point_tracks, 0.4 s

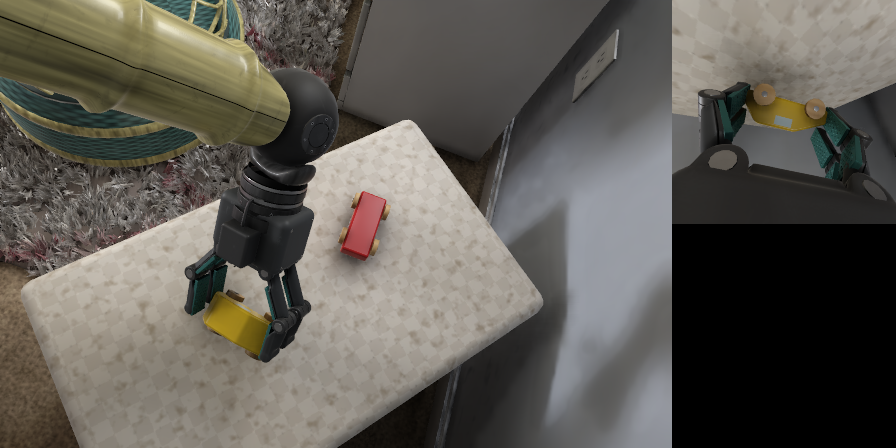R -104 105 544, -28 87 41, 85 42 -32, 89. Camera 1054, 17 -41 -90
0: (263.1, 223.4, 0.494)
1: (201.5, 295.3, 0.561)
2: (279.9, 343.7, 0.526)

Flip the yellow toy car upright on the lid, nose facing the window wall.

0: (272.2, 224.3, 0.529)
1: (198.9, 304.2, 0.562)
2: (277.8, 340.4, 0.549)
